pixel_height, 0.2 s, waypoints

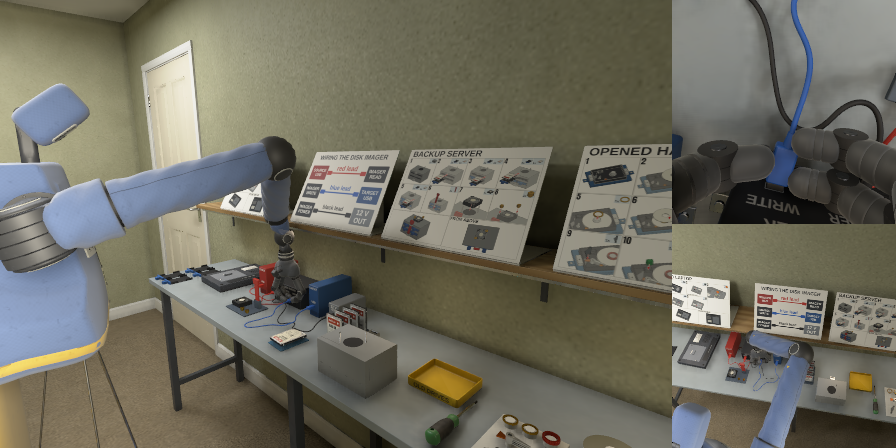R -197 582 1475, 3 100 4, -82 0 57, 10, tips 0 -18 159, 15 14 160, -15 14 161. Base. Camera 621, 0 18 98, 100 3 0

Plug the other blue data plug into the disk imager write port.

R290300039500500500490t500510494i500493496m500490495 B500500500
